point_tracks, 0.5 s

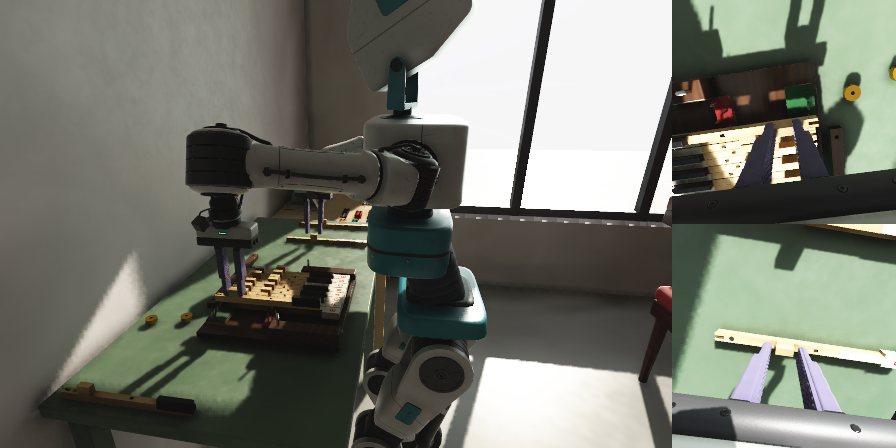R -81 23 1334, -1 98 21, 98 5 -17, 36. L -242 155 868, 1 94 34, -98 -5 17, 25. Base. Camera 525, -1 -94 -34
0: (312.8, 196.7, 1.309)
1: (305.4, 228.9, 1.339)
2: (320.3, 229.7, 1.330)
10: (227.8, 241.5, 0.827)
11: (224.5, 287.4, 0.872)
12: (242.2, 288.9, 0.864)
base: (0.000, 0.000, 0.000)

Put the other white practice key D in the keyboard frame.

0: (313.0, 200.3, 1.313)
1: (308.3, 232.5, 1.341)
2: (317.6, 233.0, 1.335)
10: (229.3, 251.3, 0.835)
11: (223.8, 296.1, 0.881)
12: (245.7, 298.0, 0.871)
